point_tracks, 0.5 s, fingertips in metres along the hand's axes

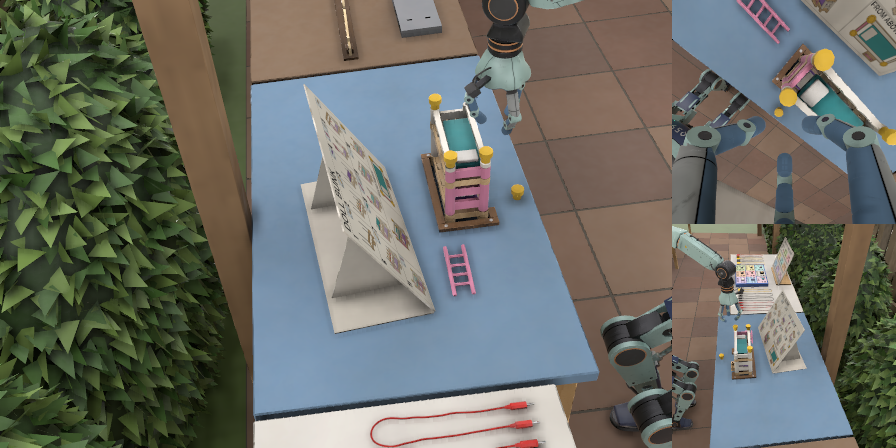R 303 -197 1437, 9 69 72, -28 -67 69, 46, tips 0 -31 146, 27 15 146, -27 16 147. Base. Camera 1164, -10 -70 -71
0: (502.6, 62.4, 1.351)
1: (505.9, 127.3, 1.415)
2: (490.9, 106.7, 1.460)
3 thumb: (0.000, -0.031, 0.146)
4 index: (0.027, 0.015, 0.146)
5 middle: (-0.027, 0.016, 0.147)
base: (0.000, 0.000, 0.000)

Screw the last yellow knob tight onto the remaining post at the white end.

0: (528.0, 73.5, 1.412)
1: (538.1, 130.6, 1.483)
2: (507.1, 119.5, 1.514)
